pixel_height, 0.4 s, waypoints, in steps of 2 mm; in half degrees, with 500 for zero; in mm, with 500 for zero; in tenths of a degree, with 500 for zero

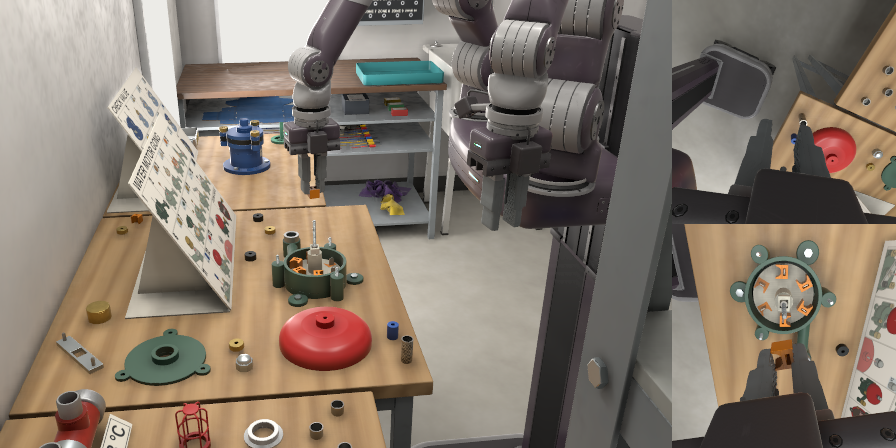R -47 485 1191, -1 100 0, -95 -1 -32, 18. L 221 385 827, -1 100 0, -94 -1 -35, 23. Base. Camera 1545, 0 43 90, 100 1 0

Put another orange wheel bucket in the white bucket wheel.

R329212508501425499482 L501216580 B500500500
